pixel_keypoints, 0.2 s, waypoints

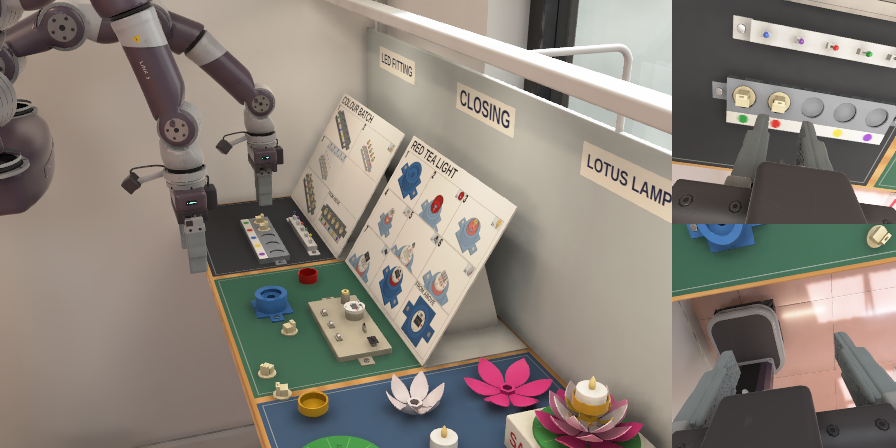R -241 49 1290, 3 92 38, 31 36 -88, 94. L -164 -61 1731, 1 92 38, 28 37 -89, 30. Base. Camera 700, -2 -92 -39

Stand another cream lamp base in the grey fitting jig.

R352442501 L425383500 B510476471
